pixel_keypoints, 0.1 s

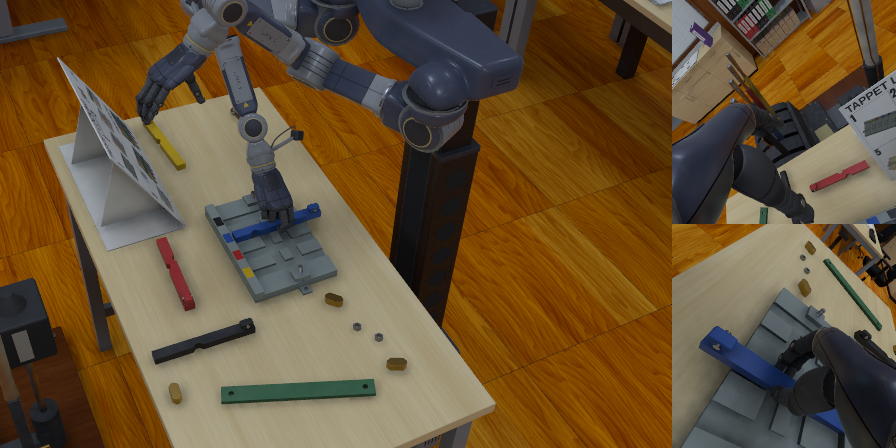R -132 -7 2051, -4 70 72, 46 65 -60, 11, tips 15 38 124, 24 64 125, 6 64 124, -10 43 56, -22 42 51. L -322 -234 1703, -5 72 69, 89 -29 36, 96, tips 15 12 123, 21 -106 124, 4 -106 125, -13 -107 122, -28 -104 102. Base. Camera 2307, 5 -72 -69

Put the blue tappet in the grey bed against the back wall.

R442439499441490497444498501t503526489i498488496m499488494r500499500l501500500 L331244500364312500308332500 B500500500
